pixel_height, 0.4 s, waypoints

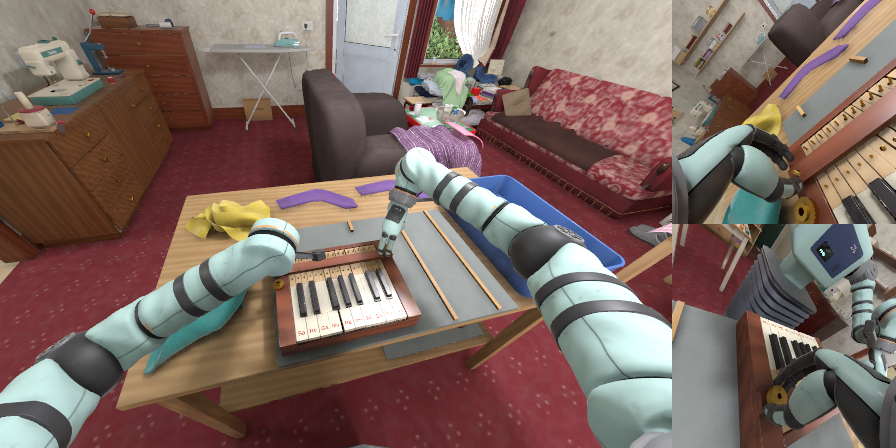R 147 455 398, -1 100 0, -56 0 -83, 21, tips 13 22 104, 20 55 105, 6 56 106. L -115 458 336, 0 100 0, 38 1 -92, 19, tips 13 -24 105, 20 -57 105, 6 -55 105. Base. Head -12 33. Camera 547, 2 69 72, 100 -4 0

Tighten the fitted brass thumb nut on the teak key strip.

R387247091500571500482t501515496i499491498m500490497 L278265089499567499495t500499500i500503500m500503499 E501500
